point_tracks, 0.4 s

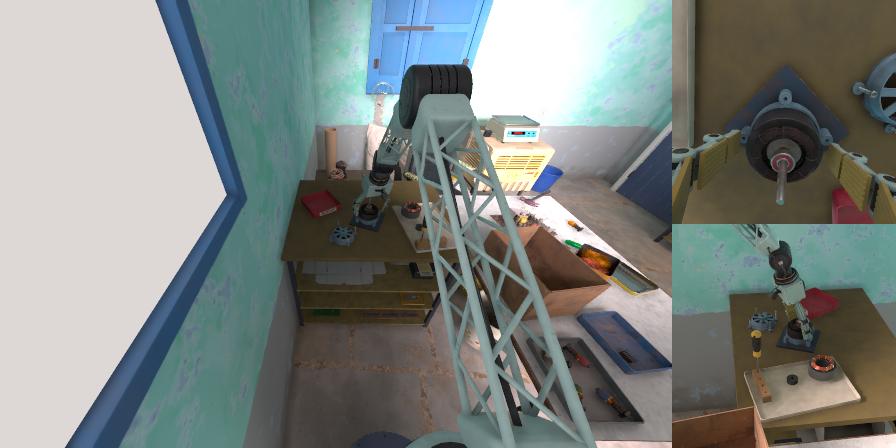R 176 -74 1253, -7 54 84, -97 17 -19, 129. Base. Camera 837, 0 -75 -66
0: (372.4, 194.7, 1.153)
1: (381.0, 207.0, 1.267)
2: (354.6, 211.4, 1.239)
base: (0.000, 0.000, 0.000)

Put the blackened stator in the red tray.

0: (372.4, 194.7, 1.152)
1: (377.8, 207.6, 1.263)
2: (357.9, 210.9, 1.242)
